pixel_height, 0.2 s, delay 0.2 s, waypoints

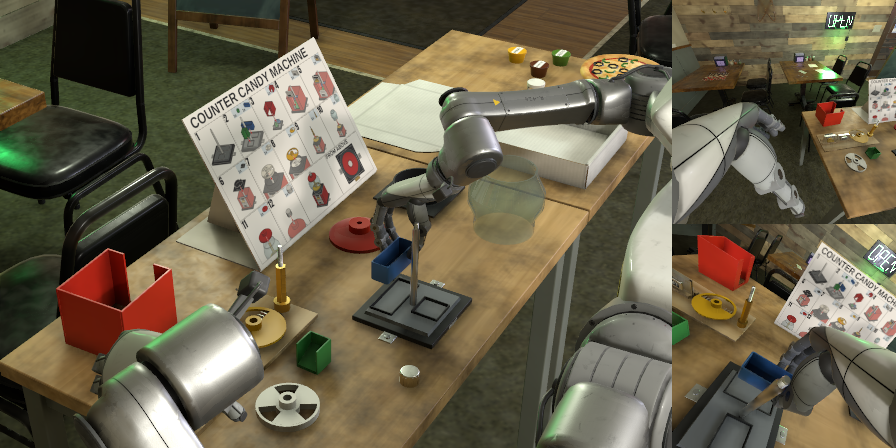R 101 991 1477, -4 100 -8, -84 0 55, 29, tips 15 28 134, 25 72 135, 7 73 135, -11 73 131. L -154 699 798, 22 84 50, 91 0 -40, 104, tips 9 10 133, 25 -112 135, 6 -113 135, -11 -113 131. Base. Camera 1092, 0 54 84, 100 0 0

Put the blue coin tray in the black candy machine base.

R400266067500497500486t502521494i499489496m500494498r500497499 L181386392t500500500m500500500 B500500500
